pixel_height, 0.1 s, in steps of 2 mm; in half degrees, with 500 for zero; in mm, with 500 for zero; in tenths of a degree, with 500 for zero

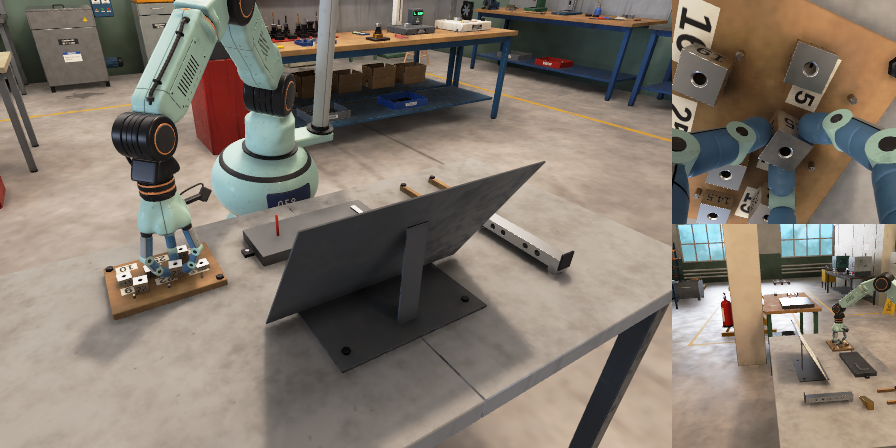R -301 483 672, 1 100 0, 38 0 -93, 21, tips 0 -17 145, 17 9 146, -17 8 146. Base. Camera 1400, 0 50 86, 100 0 0

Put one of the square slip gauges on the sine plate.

R173257467500500500485t500508497i484493491m517494492 B500500500
